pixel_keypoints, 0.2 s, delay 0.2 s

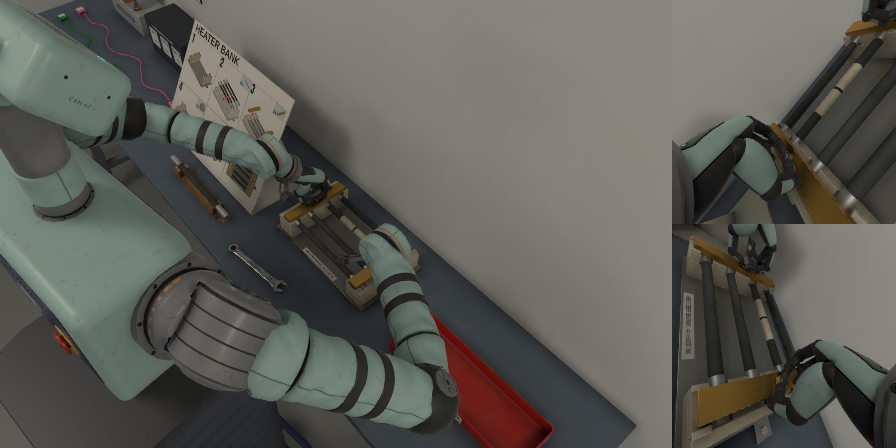R 99 84 1168, 2 64 77, 24 -74 62, 2, tips 15 29 89, 17 49 91, 6 37 57. L -49 -54 1285, 1 65 76, -84 42 -34, 2, tips 15 -28 89, 16 -50 91, 5 -37 58. Base. Camera 1011, -1 -64 -77

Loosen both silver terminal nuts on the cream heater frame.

R548502500547561502543552498t500508497i500492496m500500497 L474408498475468498478462500t501493497i501509496m500500497 B500500500
